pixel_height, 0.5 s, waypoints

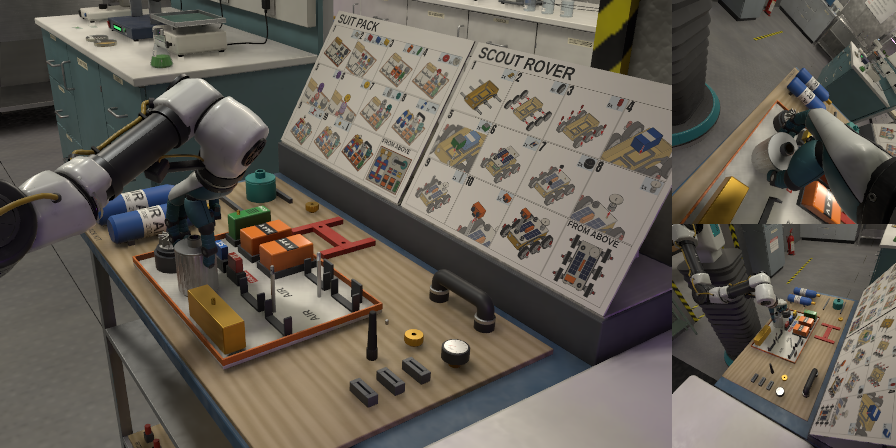R -207 470 939, 0 100 -1, -64 1 77, 57, tips 15 10 124, 24 81 126, 6 81 126, -10 40 66, -21 39 59. Base. Camera 535, 0 42 91, 100 0 0

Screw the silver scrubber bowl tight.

R194249066501615499481t501522498i499489498m500488498r500500495l501501495 B500500500
